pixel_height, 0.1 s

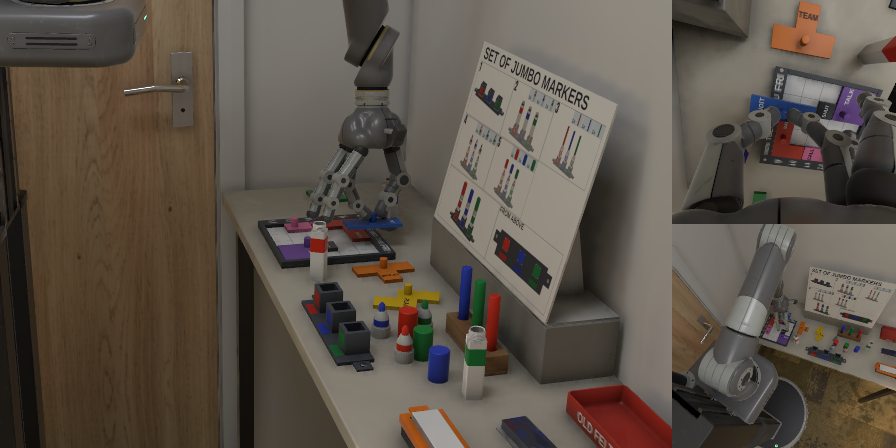R 80 616 1745, 4 98 -17, -91 -4 -41, 7, tips 0 -17 175, 30 101 173, 0 13 178, -30 100 174. Base. Camera 691, 1 35 94, 100 -3 0

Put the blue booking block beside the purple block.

R356213073500500501493t500511496i500495503m500484493r500497501 B500500500
